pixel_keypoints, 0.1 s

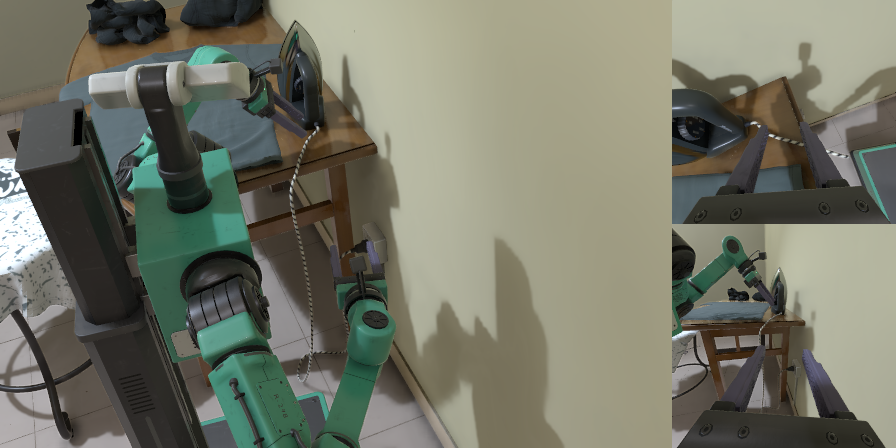R 29 47 1316, -11 -54 84, 99 -10 6, 54. L -80 -218 1610, 65 40 64, 15 76 -63, 46. Camera 1661, -10 -77 -63

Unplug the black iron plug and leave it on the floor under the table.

R524600500 L432329486470394483469363485
